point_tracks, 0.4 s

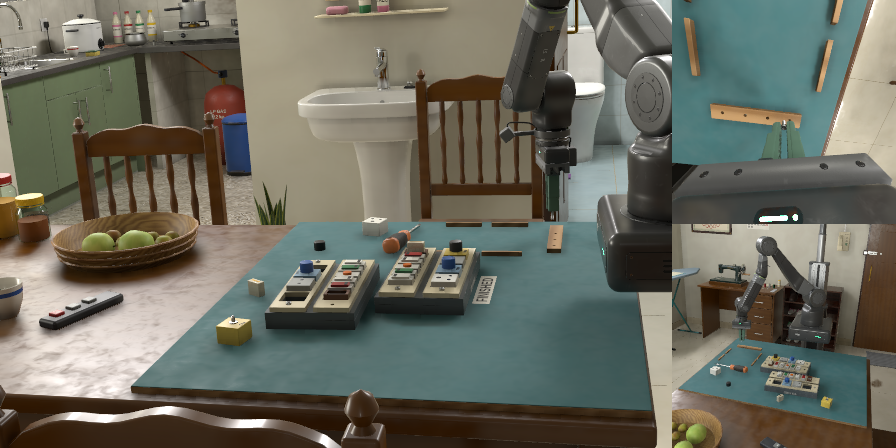R 429 -40 1932, 7 96 26, 3 -26 96, 7. Base. Camera 573, -7 -96 -26
0: (551.0, 143.4, 1.901)
1: (552.9, 204.7, 1.919)
2: (550.4, 201.4, 1.946)
base: (0.000, 0.000, 0.000)

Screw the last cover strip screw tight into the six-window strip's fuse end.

0: (519.9, 129.4, 1.822)
1: (524.3, 192.9, 1.843)
2: (517.7, 191.0, 1.861)
